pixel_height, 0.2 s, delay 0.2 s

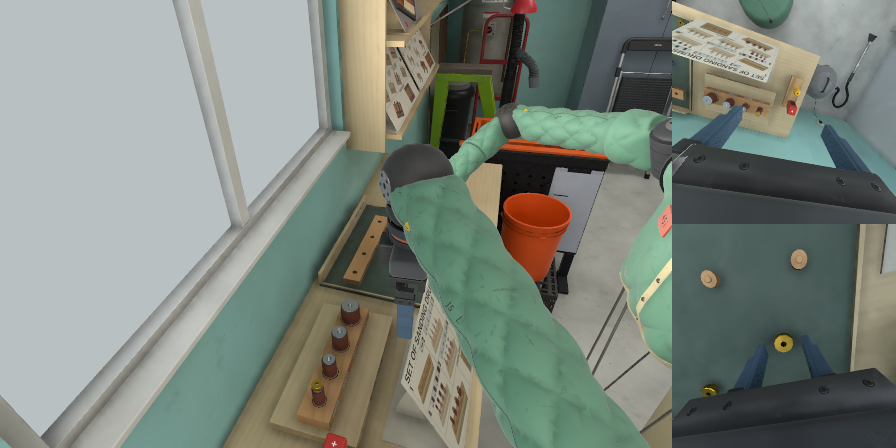R 175 1015 1077, 0 100 0, -31 0 -95, 47. L 81 475 447, 0 100 0, -26 0 -97, 110. Base. Camera 1058, -4 59 81, 100 6 0

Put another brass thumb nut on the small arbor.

R404276028500500500500 L409298584500500500500 B500500500
